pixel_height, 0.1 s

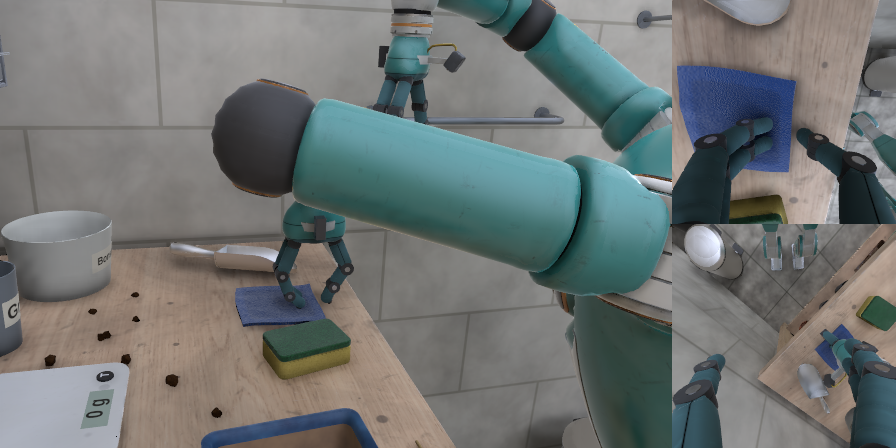R 107 142 842, 0 100 0, -51 0 -86, 126, tips 0 -75 146, 12 74 147, -12 74 147. L -21 363 752, 0 100 1, 97 0 25, 25, tips 0 22 145, 12 -20 146, -12 -20 145. Camera 380, 1 32 95, 100 -4 0

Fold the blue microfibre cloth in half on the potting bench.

R401138238500500500500 L311297011500500499502t500500500i500498502m500497502
